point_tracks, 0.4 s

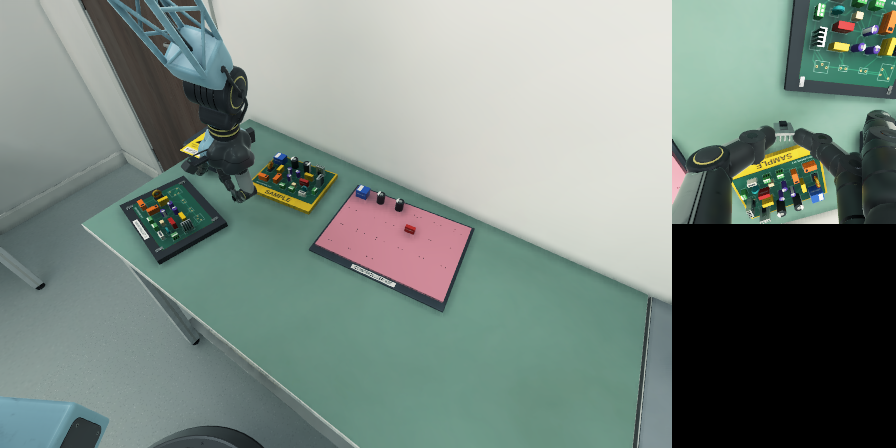R -241 -83 814, -13 56 82, -70 -63 33, 19, tips 0 -22 176, 30 103 173, 0 21 178, -30 95 176. Camera 674, 1 -66 -75
0: (227.6, 151.5, 0.716)
1: (239.2, 193.4, 0.808)
2: (229.3, 183.6, 0.821)
3: (0.000, -0.022, 0.176)
4: (0.030, 0.103, 0.173)
5: (0.000, 0.021, 0.178)
6: (-0.030, 0.095, 0.176)

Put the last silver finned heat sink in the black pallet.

0: (184.4, 165.6, 0.741)
1: (198.8, 202.9, 0.834)
2: (193.6, 196.6, 0.843)
3: (0.000, -0.014, 0.174)
4: (0.030, 0.108, 0.170)
5: (0.000, 0.011, 0.174)
